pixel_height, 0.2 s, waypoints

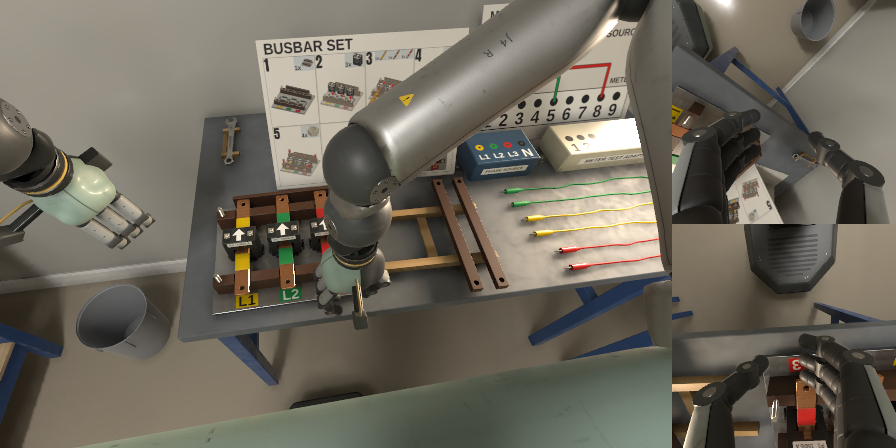R 26 537 218, 0 100 0, -99 0 -15, 34, tips 0 -27 145, 23 25 147, 0 25 147, -23 25 147. L -340 418 303, -9 94 32, -74 -28 62, 54, tips 0 37 145, 23 -35 147, 0 -35 147, -23 -35 147. Base. Head -9 56. Camera 592, 0 83 56, 100 0 0

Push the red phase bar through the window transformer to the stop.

R353298056499500500496t500502500i500498500m500498500r500498500 L116211174500500500501t500500500i500500500m500500500r500500500 B500500500 E505500
